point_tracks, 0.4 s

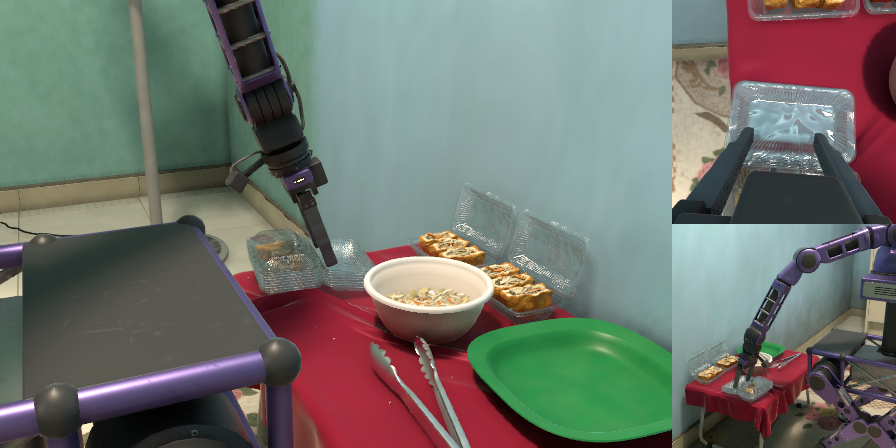R -19 36 1046, 33 86 39, 24 32 -91, 68. Camera 434, -1 -94 -33
0: (294.7, 176.6, 0.999)
1: (316.1, 237.1, 1.086)
2: (329.3, 257.8, 1.006)

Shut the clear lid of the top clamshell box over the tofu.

0: (299.8, 147.9, 0.982)
1: (320.9, 212.1, 1.068)
2: (334.5, 230.7, 0.989)
